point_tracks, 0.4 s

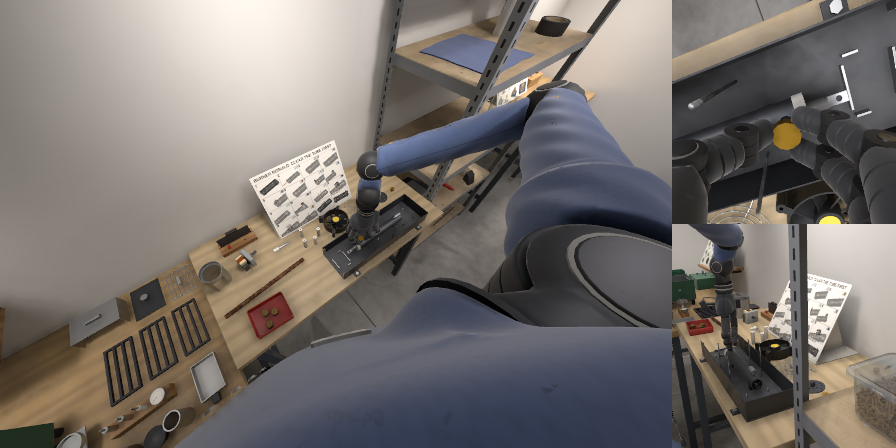R 107 58 933, 1 57 82, -97 20 -12, 12, tips 0 -19 176, 15 15 177, -15 16 177. Base. Head -24 55. Camera 1726, 0 -57 -82
0: (363.3, 220.1, 0.834)
1: (364.3, 236.1, 0.935)
2: (356.9, 237.6, 0.931)
3: (0.000, -0.019, 0.176)
4: (0.015, 0.015, 0.177)
5: (-0.015, 0.016, 0.177)
base: (0.000, 0.000, 0.000)
head: (-0.417, 0.957)

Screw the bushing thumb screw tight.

0: (363.3, 220.3, 0.833)
1: (362.7, 238.1, 0.928)
2: (358.5, 236.0, 0.934)
3: (0.000, -0.004, 0.170)
4: (0.015, 0.004, 0.172)
5: (-0.015, 0.004, 0.173)
